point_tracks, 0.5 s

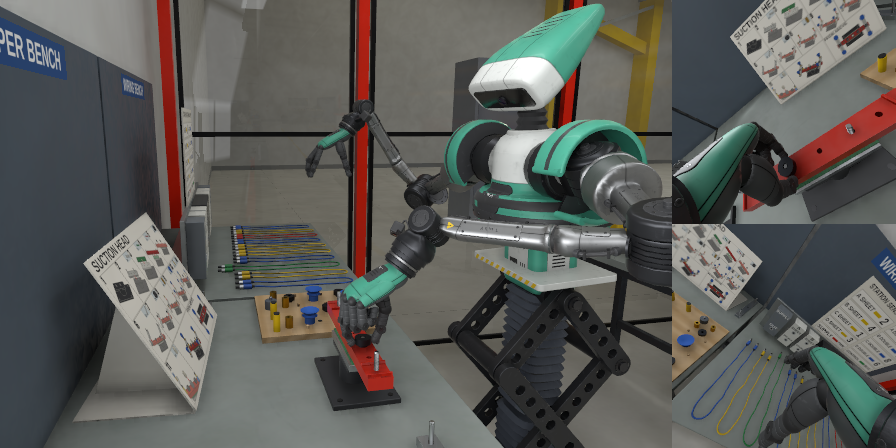R -19 -154 1519, -1 98 21, -98 3 -22, 96, tips 15 -12 123, 21 106 124, 4 106 125, -13 107 122, -28 104 102. L 46 195 860, -2 98 20, 97 -3 22, 16, tips 16 -25 124, 15 -67 125, 6 -45 69, -10 -41 62, -22 -40 56. Base. Camera 463, 1 -98 -20
0: (329.1, 131.9, 1.494)
1: (347.3, 171.9, 1.531)
2: (309.8, 172.4, 1.506)
3: (0.015, -0.012, 0.123)
4: (0.021, 0.106, 0.124)
5: (0.004, 0.106, 0.125)
6: (-0.013, 0.107, 0.122)
7: (-0.028, 0.104, 0.102)
10: (364.1, 269.4, 0.836)
11: (372.0, 335.7, 0.865)
12: (351.7, 337.4, 0.856)
13: (0.016, -0.025, 0.124)
14: (0.015, -0.067, 0.125)
15: (0.006, -0.045, 0.069)
16: (-0.010, -0.041, 0.062)
17: (-0.022, -0.040, 0.056)
base: (0.000, 0.000, 0.000)

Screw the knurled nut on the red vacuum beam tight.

10: (364.0, 269.3, 0.836)
11: (367.4, 336.0, 0.863)
12: (356.1, 336.9, 0.858)
13: (0.012, -0.039, 0.121)
14: (0.018, -0.052, 0.122)
